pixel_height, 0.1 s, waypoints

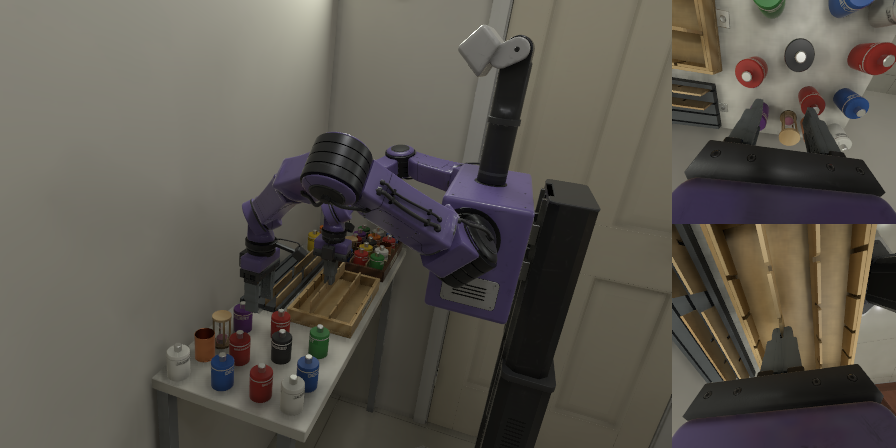R 37 610 1163, 0 100 0, 94 0 -33, 3. L -126 553 925, 0 100 0, -36 0 -93, 57. Base. Camera 677, 3 36 93, 100 -9 0

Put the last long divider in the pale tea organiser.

R329279062500500500497 L258299123 B500500500
